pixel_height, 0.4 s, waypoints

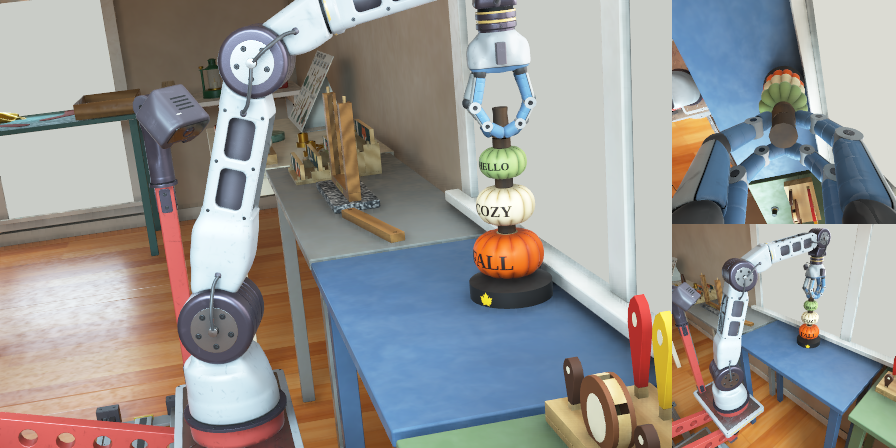R 230 238 1373, 0 100 1, 100 0 -7, 20, tips 18 -18 146, 18 18 146, -18 5 141, -18 -5 142. Camera 512, -3 25 97, 99 11 0

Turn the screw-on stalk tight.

R491129274499610501485t500523489i500467483m500482490r500518490
